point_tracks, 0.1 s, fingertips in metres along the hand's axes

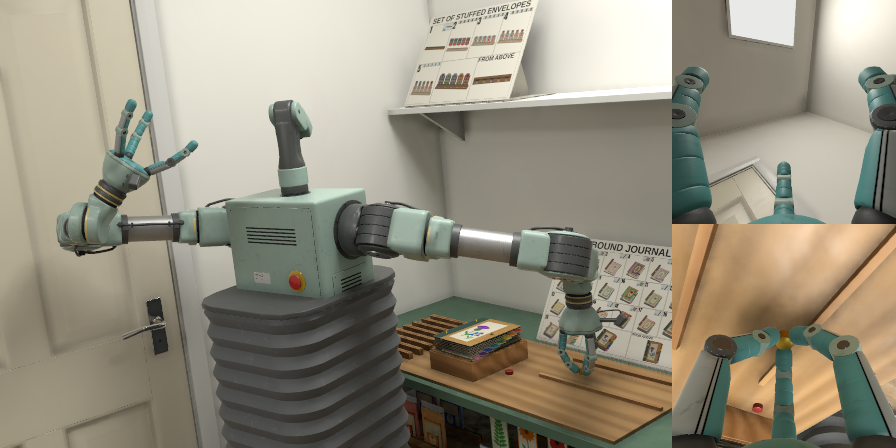R 573 333 1834, 11 98 18, -75 20 -63, 13, tips 0 -13 146, 12 7 146, -13 7 146. L -352 -198 1554, 55 -83 1, 83 55 2, 142, tips 0 82 147, 71 -41 147, -71 -41 147. Base. Camera 756, -11 -98 -17
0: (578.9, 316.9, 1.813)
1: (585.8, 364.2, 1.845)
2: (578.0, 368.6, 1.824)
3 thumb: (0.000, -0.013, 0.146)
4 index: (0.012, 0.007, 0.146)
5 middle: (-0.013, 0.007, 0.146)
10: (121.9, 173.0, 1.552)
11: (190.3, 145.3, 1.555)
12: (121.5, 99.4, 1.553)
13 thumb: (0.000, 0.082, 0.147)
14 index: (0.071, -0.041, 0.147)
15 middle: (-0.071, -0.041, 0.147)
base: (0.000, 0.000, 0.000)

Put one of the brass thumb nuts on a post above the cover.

0: (574.4, 295.9, 1.809)
1: (578.8, 344.2, 1.838)
2: (576.0, 347.1, 1.822)
3 thumb: (0.000, -0.006, 0.142)
4 index: (0.002, 0.001, 0.141)
5 middle: (-0.003, 0.002, 0.141)
10: (121.9, 173.1, 1.552)
11: (190.3, 145.3, 1.555)
12: (121.4, 99.4, 1.553)
